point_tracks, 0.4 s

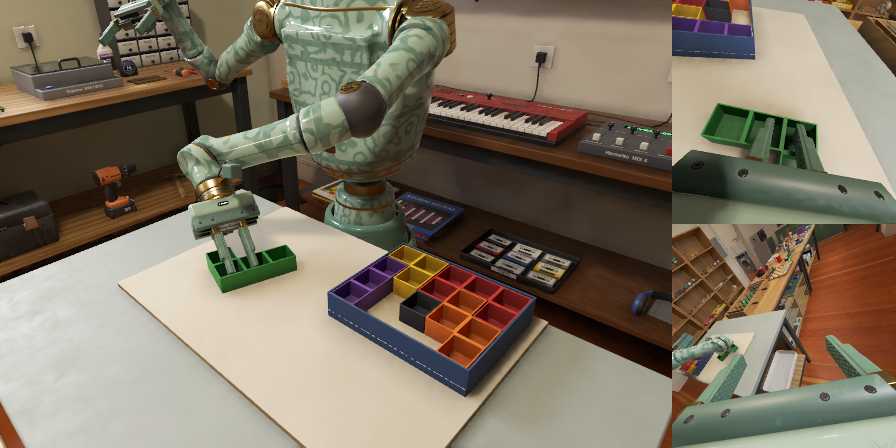R -522 -462 1164, -19 80 -57, -91 7 40, 110. L -156 68 794, 39 87 -30, -88 25 -41, 28. Camera 1275, -3 -88 -48
0: (142.0, 7.5, 1.233)
1: (141.4, 27.6, 1.138)
2: (102.2, 39.9, 1.190)
10: (218.6, 202.3, 0.830)
11: (227.1, 268.3, 0.784)
12: (254.9, 260.0, 0.804)

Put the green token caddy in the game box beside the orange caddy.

0: (142.1, 7.5, 1.233)
1: (141.4, 27.6, 1.138)
2: (102.2, 39.9, 1.190)
10: (218.7, 201.8, 0.831)
11: (235.3, 265.3, 0.790)
12: (247.0, 261.9, 0.799)
